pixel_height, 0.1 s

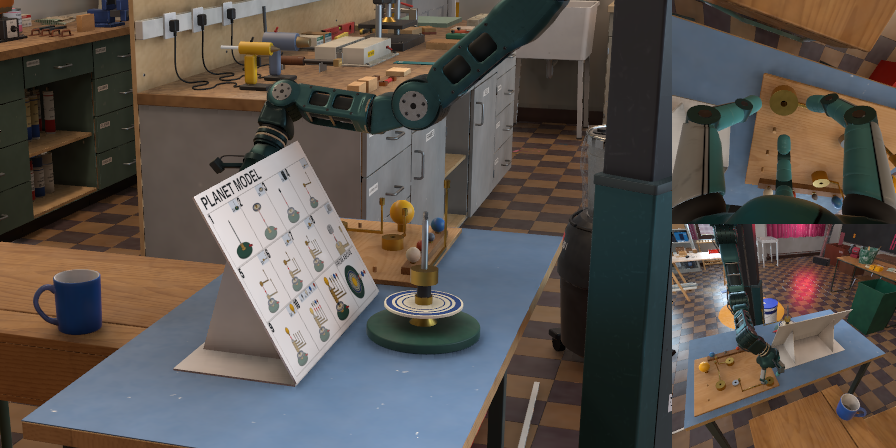R -130 572 2021, 0 100 1, 53 0 85, 61, tips 0 -39 152, 33 19 152, -34 19 152. Base. Camera 647, 0 27 96, 100 0 0

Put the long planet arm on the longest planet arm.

R266238055499500499501t500500500i500500500m500500500 B500500500
